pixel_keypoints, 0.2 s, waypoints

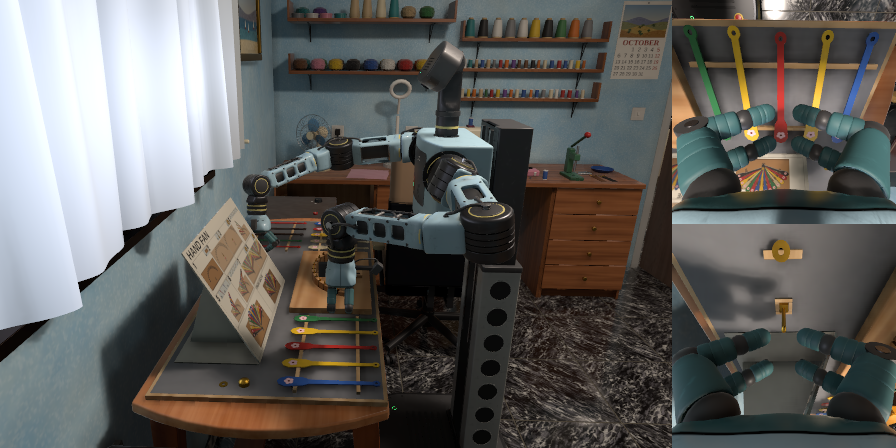R -242 103 1498, -1 99 12, 100 2 -3, 22, tips 19 -19 109, 19 19 109, -19 19 109, -19 -19 109. L 10 201 1104, -1 95 33, -3 33 -95, 14, tips 19 15 109, 19 -15 109, -19 -15 109, -19 15 109. Base. Camera 662, 1 -95 -32

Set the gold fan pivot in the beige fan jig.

R420502499413560499429561499t500500500i500500500m500500500r500500500 L504558500503636503504627497t500500500i500500500m500500500r500500500 B500500500
